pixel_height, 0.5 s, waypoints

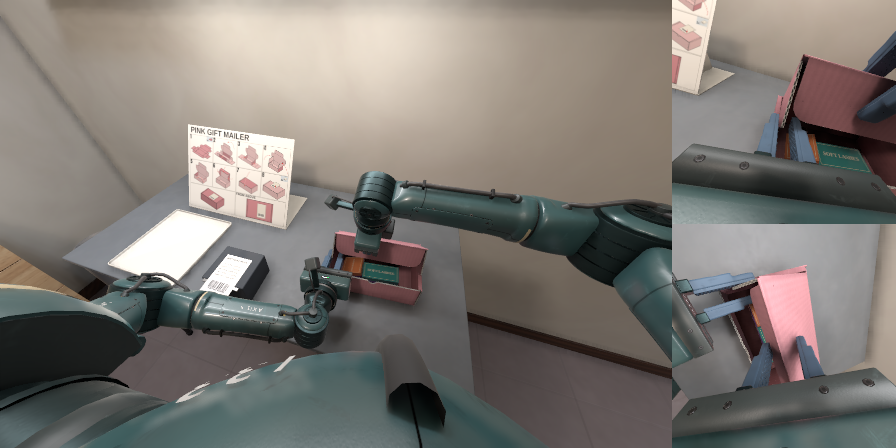R 79 409 360, 8 93 35, 24 -36 90, 34. L -1 471 367, 22 22 95, 98 -2 -22, 16. Base. Head 14 44. Camera 566, 0 69 72, 100 0 0

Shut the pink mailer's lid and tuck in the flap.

R368243151505500498499 L330264102500500500500 B500500500 E499500
